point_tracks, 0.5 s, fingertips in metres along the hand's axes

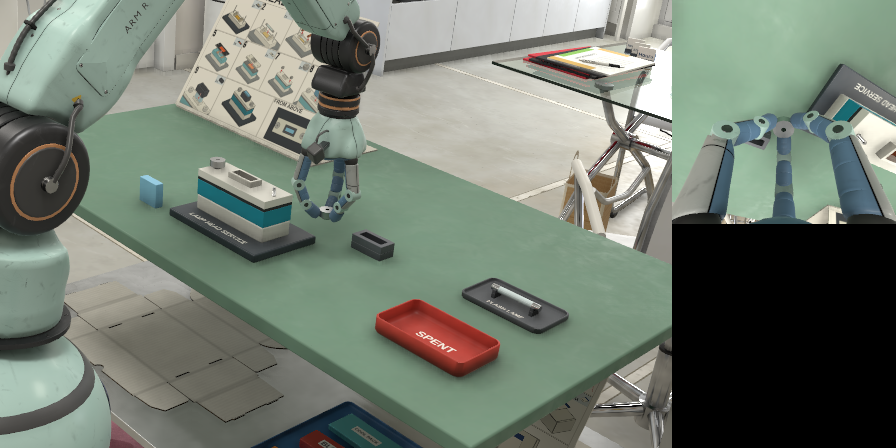R -13 -23 1467, -10 91 40, -67 -36 65, 19, tips 0 -17 146, 16 8 146, -15 8 146. Base. Camera 629, 10 -91 -40
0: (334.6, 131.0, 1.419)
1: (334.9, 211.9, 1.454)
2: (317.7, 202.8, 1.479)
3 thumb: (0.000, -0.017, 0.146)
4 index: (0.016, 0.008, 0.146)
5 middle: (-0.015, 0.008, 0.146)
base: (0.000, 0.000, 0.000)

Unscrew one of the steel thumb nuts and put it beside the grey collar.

0: (343.2, 172.5, 1.437)
1: (333.5, 249.9, 1.474)
2: (336.3, 243.4, 1.496)
3 thumb: (0.000, -0.008, 0.142)
4 index: (0.003, 0.001, 0.139)
5 middle: (-0.003, 0.001, 0.139)
